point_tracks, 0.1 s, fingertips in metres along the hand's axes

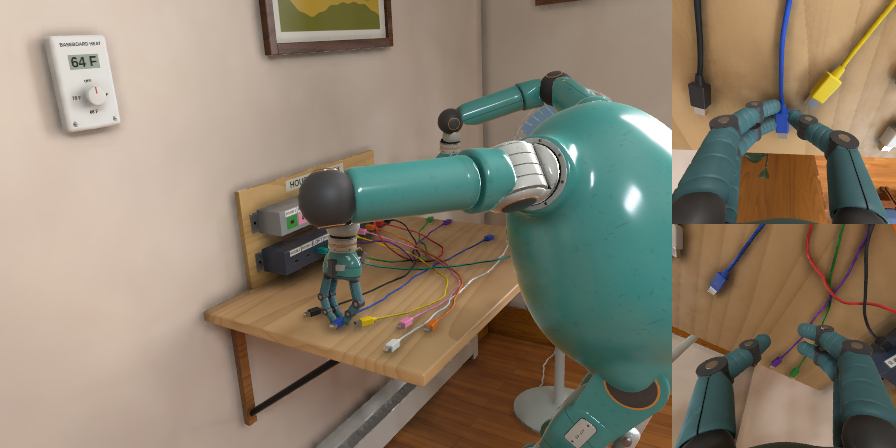R 337 -74 1718, 6 92 39, -100 7 -2, 29, tips 0 -24 146, 12 23 147, -12 23 146. L 13 198 1236, 0 98 20, 78 13 -61, 8, tips 0 12 145, 12 -12 147, -12 -15 147. Base. Camera 553, -9 -96 -27
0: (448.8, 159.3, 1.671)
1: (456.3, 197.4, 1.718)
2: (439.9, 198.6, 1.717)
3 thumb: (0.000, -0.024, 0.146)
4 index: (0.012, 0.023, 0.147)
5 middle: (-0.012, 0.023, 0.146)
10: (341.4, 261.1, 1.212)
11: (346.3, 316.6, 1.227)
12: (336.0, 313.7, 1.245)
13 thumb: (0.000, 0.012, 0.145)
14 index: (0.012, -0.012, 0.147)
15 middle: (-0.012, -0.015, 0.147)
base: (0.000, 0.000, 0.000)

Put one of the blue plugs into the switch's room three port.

0: (448.8, 159.2, 1.671)
1: (456.4, 197.4, 1.718)
2: (439.9, 198.6, 1.717)
4 index: (0.012, 0.024, 0.147)
5 middle: (-0.012, 0.023, 0.147)
10: (339.0, 252.5, 1.217)
11: (341.6, 307.5, 1.236)
12: (335.0, 305.1, 1.250)
13 thumb: (0.000, -0.004, 0.138)
14 index: (0.012, 0.001, 0.142)
15 middle: (-0.012, -0.001, 0.142)
